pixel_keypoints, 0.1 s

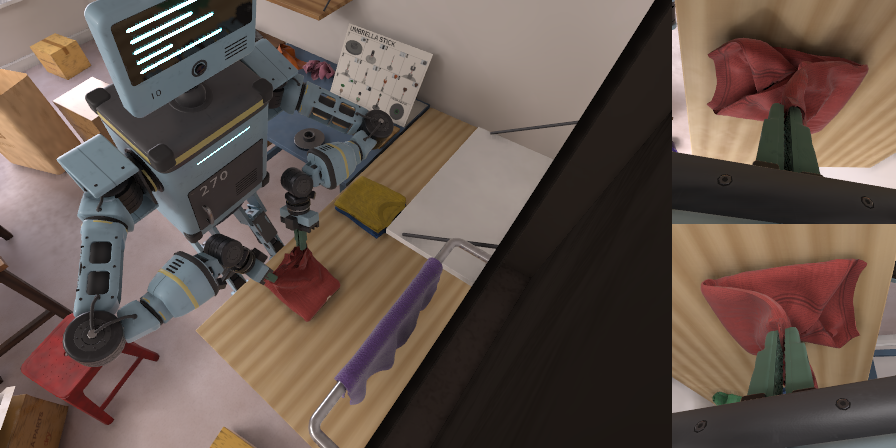R -186 152 1069, 41 42 81, -72 -39 58, 5. L -106 63 1131, 1 86 52, 81 30 -50, 3. Base. Camera 1854, -4 -58 -81

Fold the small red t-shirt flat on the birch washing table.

R407556524433579524430575519 L458480522462531522460529518 B500500500
